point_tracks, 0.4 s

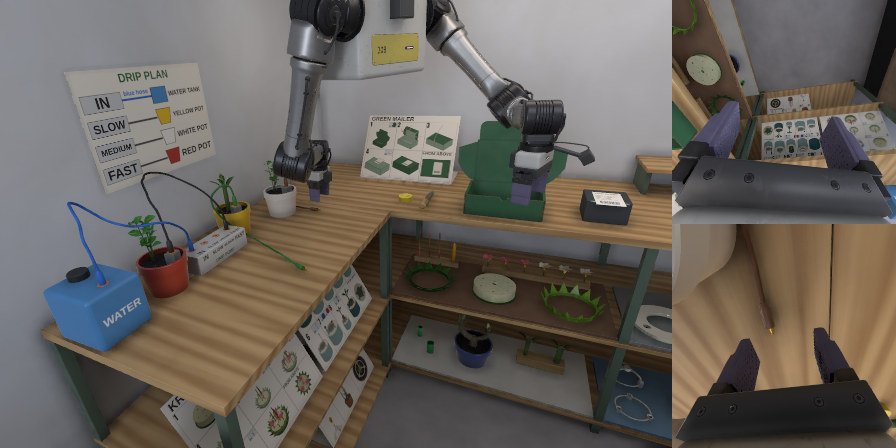R -62 -112 1439, 3 90 43, 43 -40 81, 64. L 455 -74 890, 6 91 41, -70 34 -63, 94. Camera 551, -6 -91 -41
0: (317.3, 163.2, 1.387)
1: (313.5, 197.5, 1.405)
2: (323.8, 190.1, 1.473)
10: (535.8, 140.7, 0.840)
11: (518.4, 198.7, 0.854)
12: (536.5, 184.9, 0.926)

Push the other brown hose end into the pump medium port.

0: (315.4, 163.9, 1.393)
1: (312.8, 198.3, 1.409)
2: (323.2, 190.8, 1.477)
10: (535.8, 140.6, 0.840)
11: (518.4, 198.6, 0.854)
12: (536.5, 184.8, 0.926)
